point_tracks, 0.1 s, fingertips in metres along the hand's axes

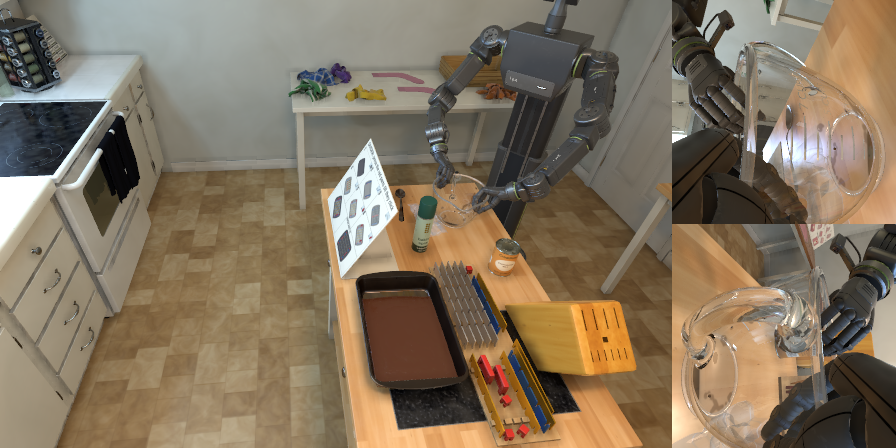R 381 -144 1552, -40 91 14, 69 39 -61, 0, tips 13 36 104, 19 46 105, 2 48 105, -10 49 101, -23 49 91. L 492 -49 1449, -57 76 31, 54 64 -55, 0, tips 13 -32 104, 17 -43 105, 4 -44 105, -11 -45 102, -23 -44 92. Base. Camera 1894, 3 -77 -64
0: (451.9, 154.0, 1.536)
1: (435.6, 183.2, 1.558)
2: (440.1, 185.0, 1.546)
3 thumb: (0.013, 0.036, 0.104)
4 index: (0.019, 0.046, 0.105)
5 middle: (0.002, 0.048, 0.105)
6 ring: (-0.010, 0.049, 0.101)
7 little: (-0.023, 0.049, 0.091)
10: (501.5, 181.5, 1.412)
11: (479.3, 210.6, 1.444)
12: (475.2, 207.0, 1.455)
13 thumb: (0.013, -0.032, 0.104)
14 index: (0.017, -0.043, 0.105)
15 middle: (0.004, -0.044, 0.105)
16 ring: (-0.011, -0.045, 0.102)
17 little: (-0.023, -0.044, 0.092)
base: (0.000, 0.000, 0.000)

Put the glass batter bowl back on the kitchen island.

0: (451.6, 154.3, 1.538)
1: (435.3, 183.5, 1.561)
2: (439.9, 185.3, 1.548)
3 thumb: (0.013, 0.041, 0.102)
4 index: (0.018, 0.044, 0.104)
5 middle: (0.002, 0.045, 0.104)
10: (501.9, 182.0, 1.412)
11: (479.8, 211.1, 1.444)
12: (475.6, 207.5, 1.455)
13 thumb: (0.013, -0.038, 0.102)
14 index: (0.017, -0.040, 0.104)
15 middle: (0.004, -0.043, 0.105)
17 little: (-0.023, -0.044, 0.091)
